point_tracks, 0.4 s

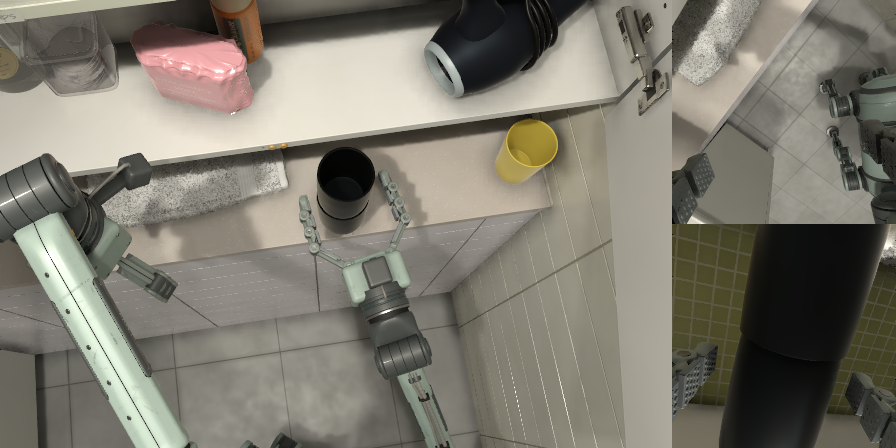R 11 -50 954, -32 -92 23, -95 31 -9, 106. L -242 43 752, -1 26 97, 87 48 -12, 116. Camera 1048, 1 -26 -97
0: (370.8, 266.9, 0.926)
1: (384.5, 174.2, 0.960)
2: (300.4, 201.1, 0.949)
10: (80.1, 236.4, 0.636)
11: (169.3, 292.1, 0.744)
12: (67.7, 232.6, 0.760)

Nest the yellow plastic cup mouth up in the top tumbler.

0: (386.4, 314.3, 0.908)
1: (411.3, 218.5, 0.929)
2: (323.5, 240.0, 0.945)
10: (80.2, 236.7, 0.636)
11: (169.4, 292.3, 0.744)
12: (67.8, 232.8, 0.760)
